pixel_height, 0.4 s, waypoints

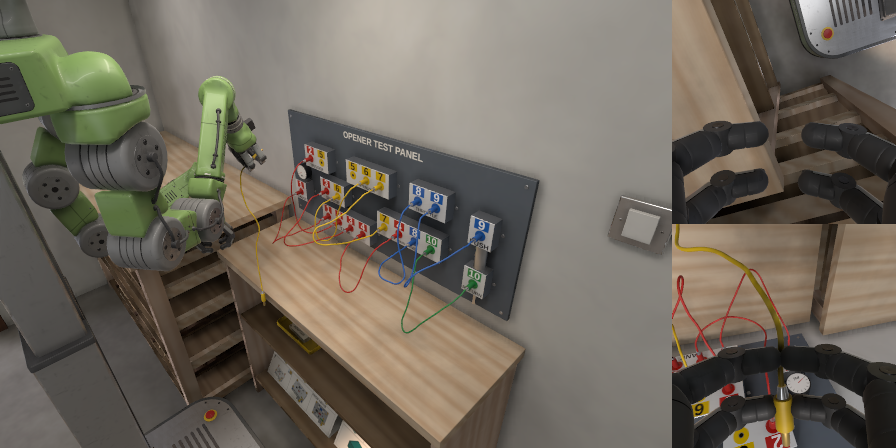R -271 439 1107, 10 89 45, -66 -28 70, 0, tips 19 -9 130, 18 5 131, -18 11 129, -18 -12 129. L -431 725 1097, 0 100 0, -93 0 -36, 20, tips 19 18 131, 18 -18 131, -18 -18 131, -18 18 130. Base. Camera 805, -3 51 86, 100 6 0

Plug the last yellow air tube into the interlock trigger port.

R249128454530551528500t500510494i500485489m500487493r500514493 L216247080500500500499t500500500i500500500m500500500r500500500
